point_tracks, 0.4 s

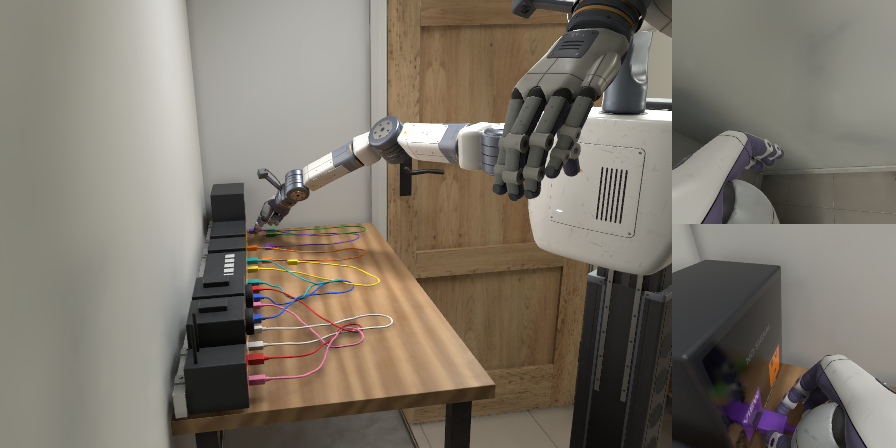R -245 14 1739, -55 82 15, -13 -26 96, 6, tips 16 31 124, 16 61 125, 7 45 63, -10 43 56, -22 42 51. L 203 -50 556, 2 96 29, 77 -20 61, 96, tips 15 12 123, 21 -106 124, 4 -106 125, -13 -107 122, -28 -104 102. Base. Camera 551, -2 -96 -29
0: (276.7, 195.4, 1.721)
1: (255.9, 228.7, 1.726)
2: (255.9, 226.4, 1.751)
3: (0.016, 0.031, 0.124)
4: (0.016, 0.061, 0.125)
5: (0.007, 0.045, 0.063)
6: (-0.010, 0.043, 0.056)
7: (-0.022, 0.042, 0.051)
10: (550.9, 45.3, 0.521)
11: (570.4, 164.3, 0.591)
12: (506.1, 181.9, 0.520)
13: (0.015, 0.012, 0.123)
14: (0.021, -0.106, 0.124)
15: (0.004, -0.106, 0.125)
16: (-0.013, -0.107, 0.122)
17: (-0.028, -0.104, 0.102)
base: (0.000, 0.000, 0.000)

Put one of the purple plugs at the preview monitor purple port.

0: (274.3, 196.9, 1.717)
1: (253.4, 229.9, 1.725)
2: (253.4, 228.1, 1.744)
3: (0.021, 0.060, 0.113)
4: (0.021, 0.034, 0.113)
6: (-0.011, 0.043, 0.056)
7: (-0.021, 0.042, 0.051)
10: (549.5, 45.7, 0.521)
11: (569.3, 164.6, 0.591)
12: (504.8, 182.2, 0.521)
